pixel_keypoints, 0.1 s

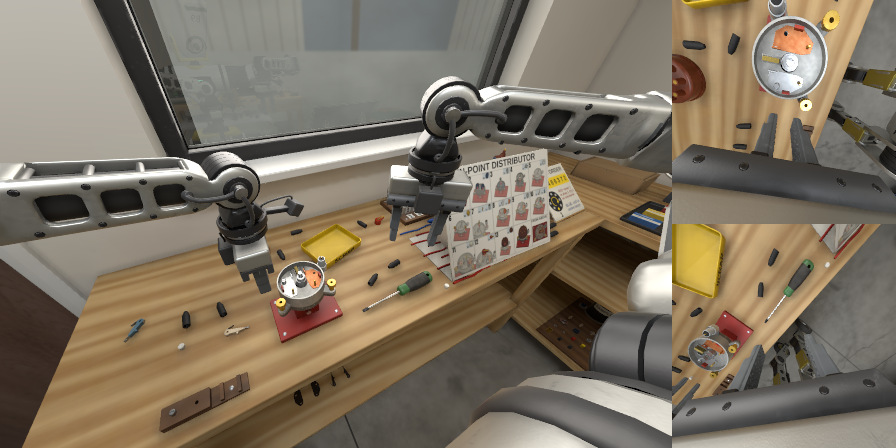R 138 21 406, 0 79 62, 98 12 -16, 56. L -137 107 424, 1 78 62, 41 56 -72, 20. Base. Head -27 38. Camera 506, 0 -79 -61

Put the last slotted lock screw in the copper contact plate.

R592422496554510496598518497 L382542432406628440403600444
